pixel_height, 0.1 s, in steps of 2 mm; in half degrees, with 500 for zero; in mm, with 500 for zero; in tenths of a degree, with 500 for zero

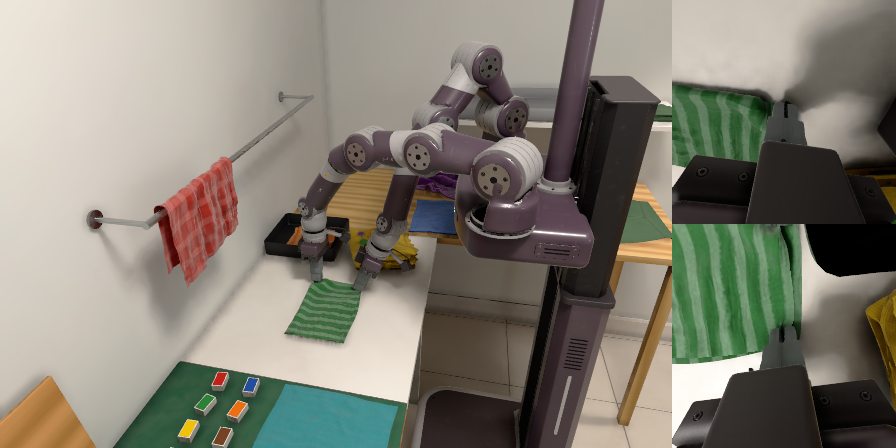R 27 787 1090, -40 91 8, 20 0 98, 4. L -93 779 1130, -1 100 -6, 33 6 94, 2. Base. Camera 1565, -2 48 88, 100 5 0

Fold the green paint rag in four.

R358283390499500500502 L316275394500500500498 B500500500
